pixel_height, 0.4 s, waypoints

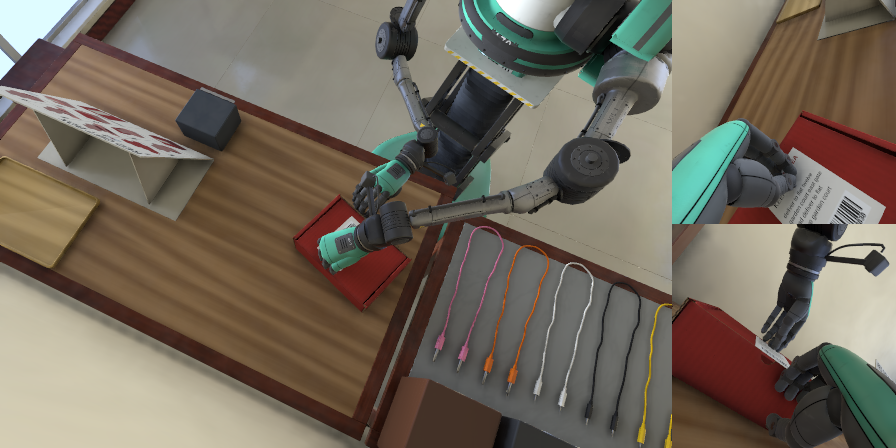R 110 923 360, -51 71 -49, -50 -71 -50, 24, tips 15 27 124, 21 67 125, 4 65 125, -13 67 122, -28 69 109. L 26 877 251, 1 99 10, 96 -4 27, 0, tips 16 -45 124, 21 -54 125, 4 -48 124, -13 -51 121, -27 -53 109. Base. Camera 975, 3 94 34, 100 -3 0

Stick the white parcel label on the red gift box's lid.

R368212051501500500503t500500500i500499501m500508502r500500500l500500500 L348236091501500499500t501490496i499507497m500501500r500500500l500500500 B500500500
